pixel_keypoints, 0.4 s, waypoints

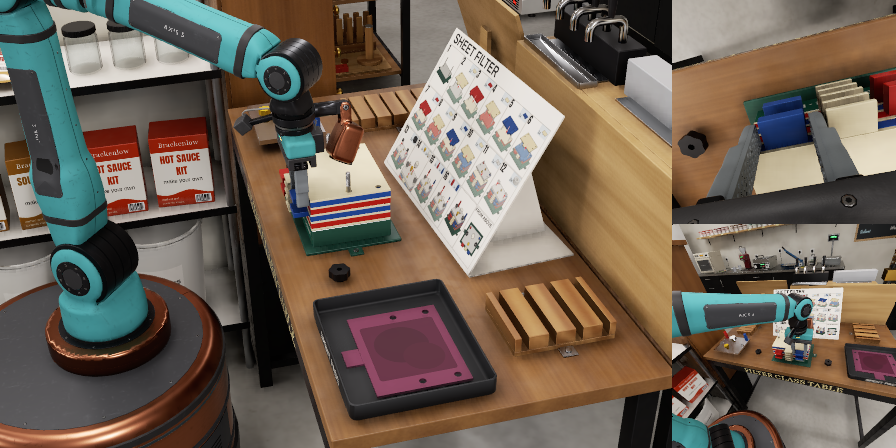R -62 -54 1617, 5 85 52, -22 -50 84, 42. Camera 897, -4 -85 -52

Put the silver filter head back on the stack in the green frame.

R455312494
